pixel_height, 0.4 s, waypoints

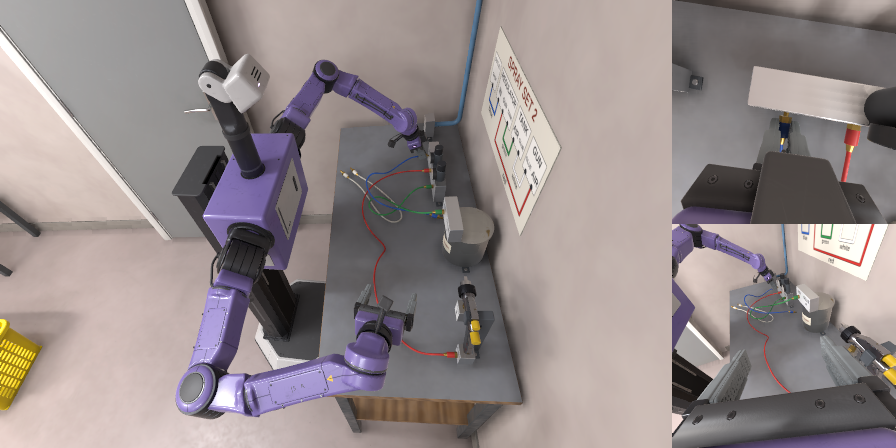R 32 750 380, 30 42 86, 95 -5 -31, 94. L 238 1020 1162, 39 92 7, -6 11 -99, 14. Base. Camera 1080, -10 77 63, 99 12 0

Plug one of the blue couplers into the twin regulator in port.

R390295330500500500500 L424153060500500500486 B500500500
